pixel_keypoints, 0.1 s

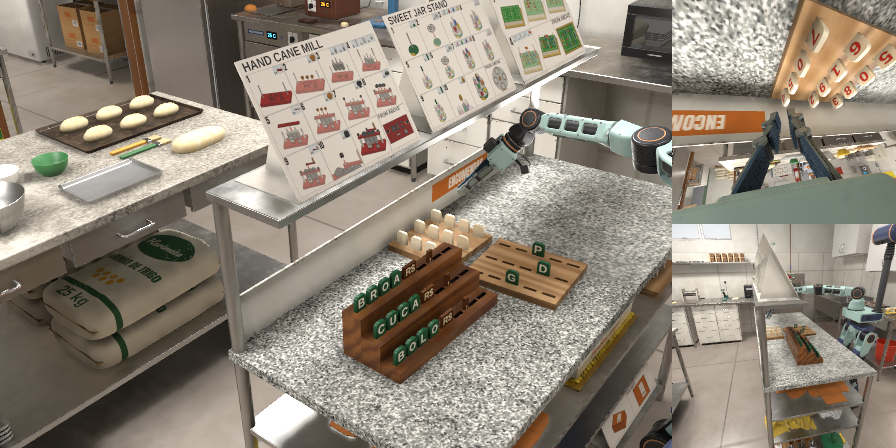R 382 -110 2077, -61 62 50, -21 48 -85, 15. Base. Camera 1046, -4 -88 -48

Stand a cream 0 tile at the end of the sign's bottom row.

R655409503 B500500500
